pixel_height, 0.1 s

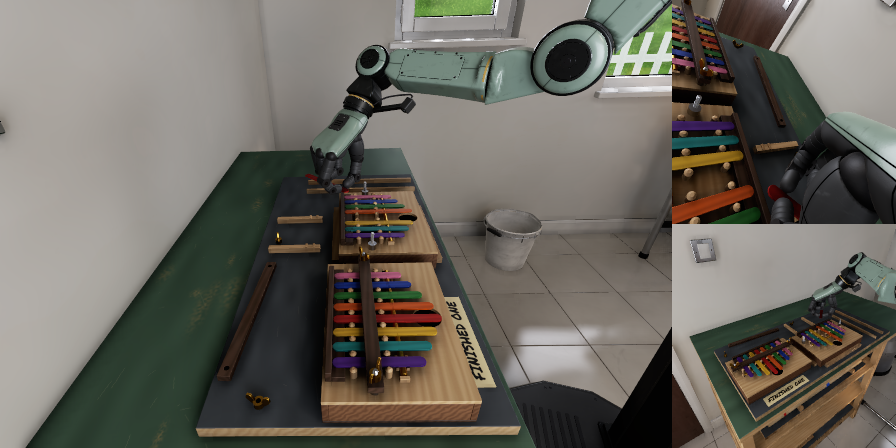R 1 328 708, 0 100 1, -75 0 -66, 1, tips 22 41 129, 24 69 131, 8 53 78, -13 50 69. Camera 434, -1 50 86, 100 3 0

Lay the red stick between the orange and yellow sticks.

R359193105500472500499t500504499i501496498m500500500r500500501
